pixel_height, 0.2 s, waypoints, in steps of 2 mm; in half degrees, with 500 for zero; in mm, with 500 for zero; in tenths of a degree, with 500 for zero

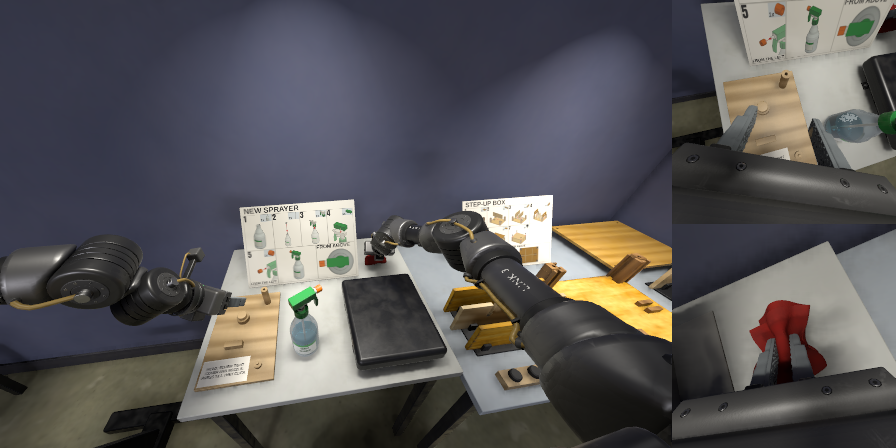R 167 656 700, 2 80 60, 100 0 -4, 16. L -273 483 350, 17 81 56, 96 0 -29, 66. Base. Camera 1509, 0 58 81, 100 0 0

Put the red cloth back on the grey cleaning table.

R374252425500500500522 L227297513
